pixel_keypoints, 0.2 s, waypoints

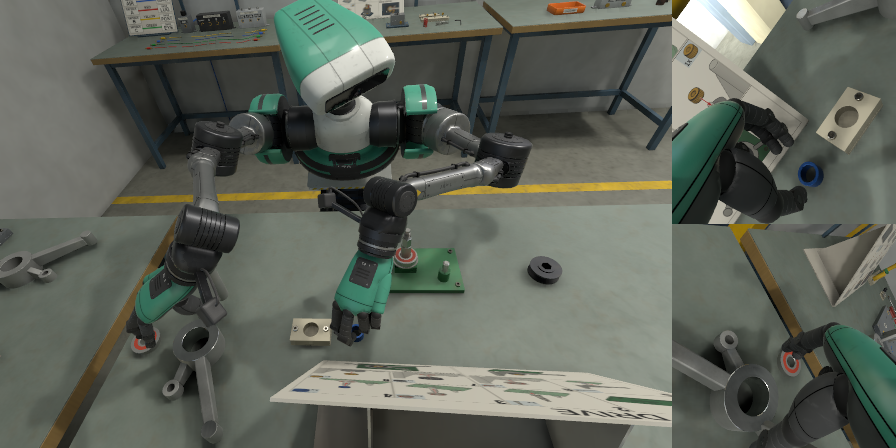R -250 167 556, 3 60 80, -93 31 -20, 96, tips 15 -9 124, 23 103 125, 6 103 126, -10 41 66, -22 39 59. L 33 161 574, 9 72 69, 48 -64 60, 42, tips 15 -18 124, 24 -75 125, 6 -75 125, -10 -40 66, -22 -39 60. Base. Camera 573, -9 -72 -69

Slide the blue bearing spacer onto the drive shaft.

R314602498t500500500i500500500m500500500r500500500l500500500 L514575500t500500500i500500500m500500500r500500500l500500500 B500500500
